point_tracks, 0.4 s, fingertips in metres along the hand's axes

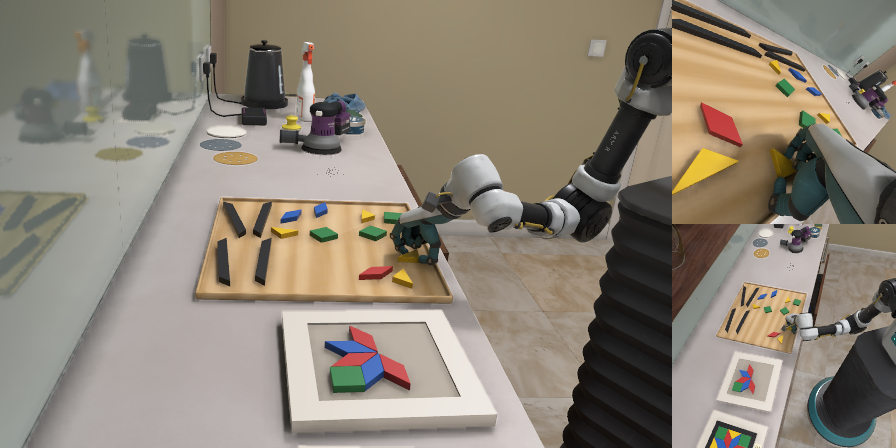R 152 71 1267, -6 92 39, -70 -32 64, 17, tips 17 24 107, 17 67 108, 6 44 74, -10 40 66, -22 39 59. Base. Camera 548, 6 -92 -38
0: (418.7, 202.2, 1.220)
1: (419.4, 262.4, 1.255)
2: (405.0, 255.8, 1.279)
3 thumb: (0.017, 0.024, 0.107)
4 index: (0.017, 0.067, 0.108)
5 middle: (0.006, 0.044, 0.074)
6 ring: (-0.010, 0.040, 0.066)
7 little: (-0.022, 0.039, 0.059)
base: (0.000, 0.000, 0.000)

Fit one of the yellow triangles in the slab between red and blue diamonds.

0: (418.8, 202.2, 1.220)
1: (418.6, 262.0, 1.257)
2: (405.8, 256.3, 1.277)
3 thumb: (0.017, 0.027, 0.106)
4 index: (0.017, 0.064, 0.107)
5 middle: (0.006, 0.044, 0.069)
6 ring: (-0.010, 0.041, 0.061)
7 little: (-0.021, 0.040, 0.055)
